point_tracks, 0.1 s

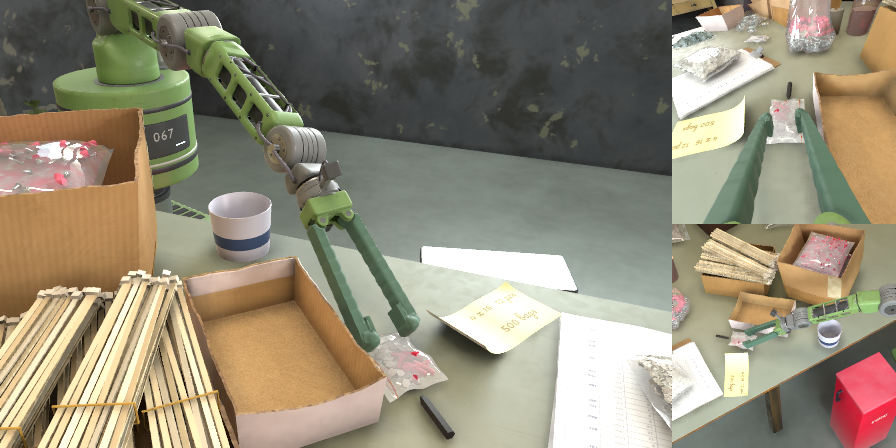R 71 148 813, 43 84 -34, -84 24 -48, 46. Camera 1382, 1 -89 -46
0: (348.0, 254.9, 0.854)
1: (403.2, 320.0, 0.829)
2: (365.7, 335.1, 0.798)

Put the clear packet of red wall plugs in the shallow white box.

0: (348.1, 267.2, 0.861)
1: (404.4, 330.6, 0.832)
2: (367.2, 346.2, 0.801)
